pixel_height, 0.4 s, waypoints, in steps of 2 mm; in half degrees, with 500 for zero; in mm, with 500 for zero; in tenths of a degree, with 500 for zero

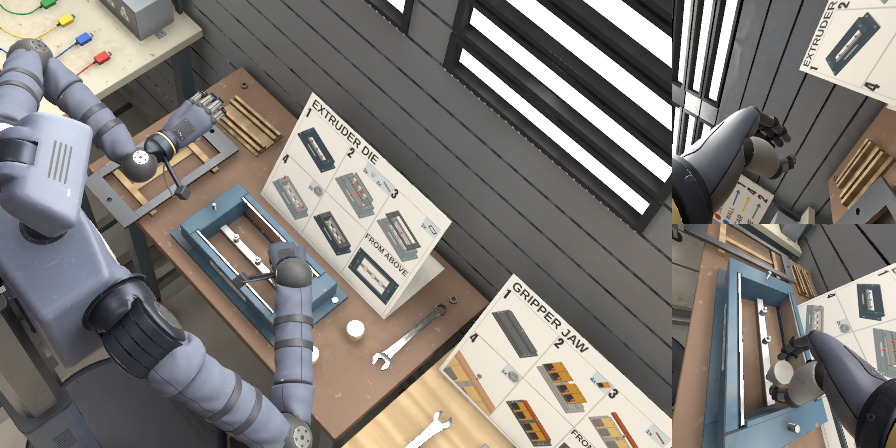R -21 1758 863, 1 100 -2, -16 2 99, 41, tips 15 19 124, 24 75 125, 6 75 126, -10 40 61, -21 39 56. L -176 1626 1186, 27 57 77, -70 67 -25, 20, tips 15 -29 124, 21 -64 125, 4 -64 125, -12 -65 121, -28 -66 109. Base. Camera 2677, 5 87 49, 100 -6 0

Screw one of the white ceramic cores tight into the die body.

R279275460500396502501t500499500i500499500m500500500r500501504l500500502 L212114526500500500499t500500500r500500500l500500500 B500500500
